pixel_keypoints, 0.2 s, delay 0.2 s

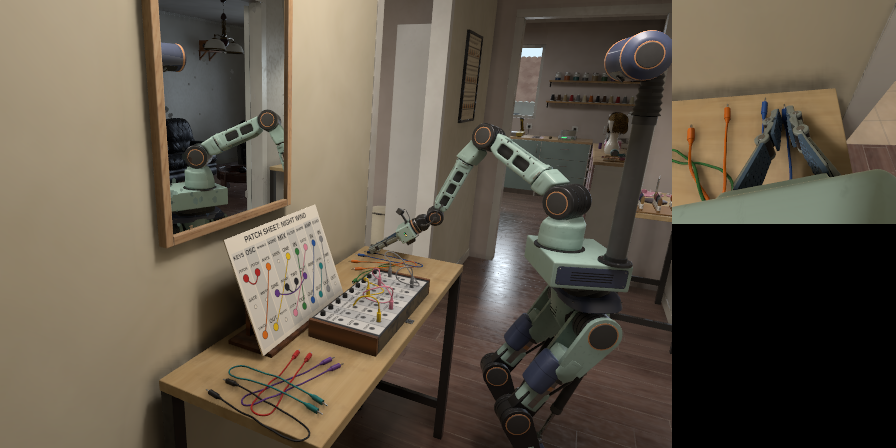R 157 100 1930, -81 47 34, 24 -26 94, 11. Base. Camera 1450, 3 -96 -28

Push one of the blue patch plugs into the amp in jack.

R562516501537539497538533504 B500500500
